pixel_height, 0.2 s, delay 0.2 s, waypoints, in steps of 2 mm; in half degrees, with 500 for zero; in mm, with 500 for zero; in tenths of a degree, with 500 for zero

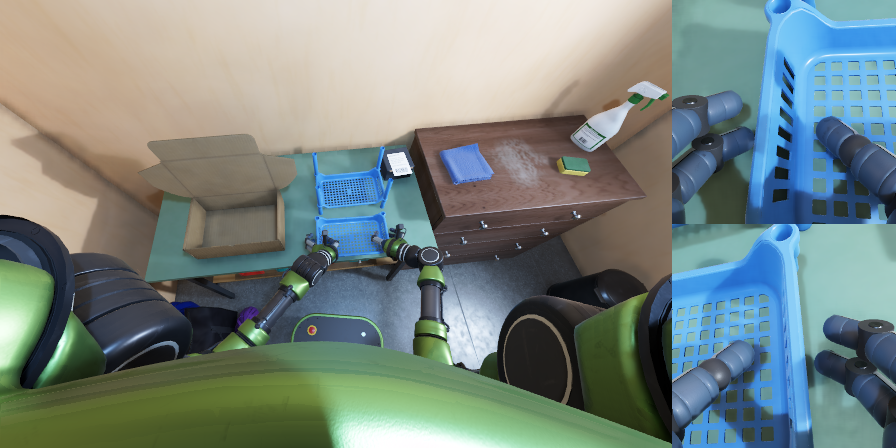R 184 870 383, -16 66 73, 99 14 8, 38, tips 0 -27 145, 12 31 146, -12 26 147. L -60 871 361, -20 66 73, 97 21 8, 40, tips 0 28 145, 12 -33 147, -12 -25 146. Base. Camera 1661, 0 90 44, 100 0 0

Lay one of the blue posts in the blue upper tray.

R384232401500500500506t500496500i500499501m500504500 L318237402500500500502t500500500i500504500m500497500 B500500499
